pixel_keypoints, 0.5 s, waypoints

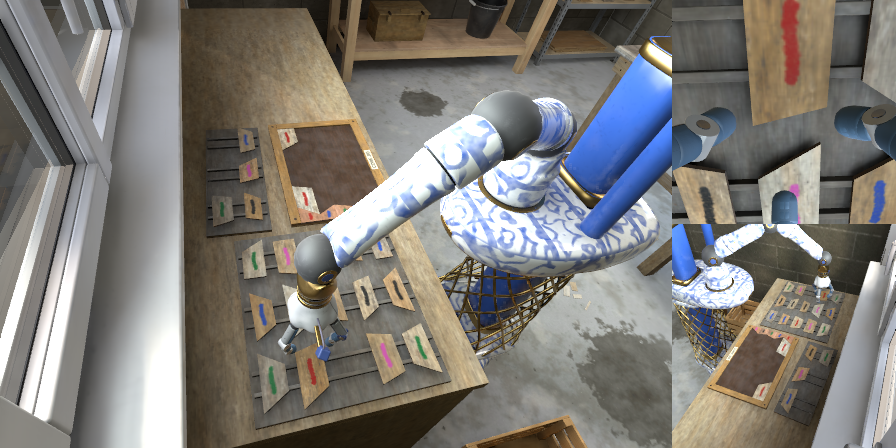R -52 217 779, -11 65 75, -95 -29 12, 68, tips 0 -41 147, 37 21 146, -36 21 147. Base. Camera 781, 10 -65 -76

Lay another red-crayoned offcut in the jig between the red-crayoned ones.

R477653471495707474452684475t500500500i500500500m500500500 B500500500
